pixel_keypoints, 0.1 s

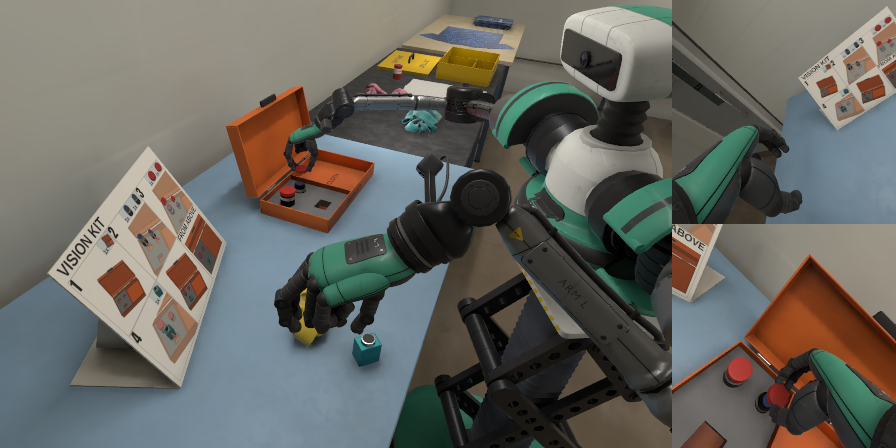R -100 -166 1263, -7 82 57, -97 -18 14, 27, tips 15 24 124, 24 66 126, 6 65 125, -10 43 56, -22 42 51. L -10 109 502, -20 81 56, 98 14 15, 56, tips 15 -11 124, 24 -82 125, 6 -83 125, -10 -40 66, -21 -39 60. Base. Camera 1555, 6 -82 -57

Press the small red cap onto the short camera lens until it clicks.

R467354516471412517461409515t501515497i499491498m500494498r500500500l501499501 L513518500521647499460637501t500500500i500499500m500500500r500500500l500500499 B500500500
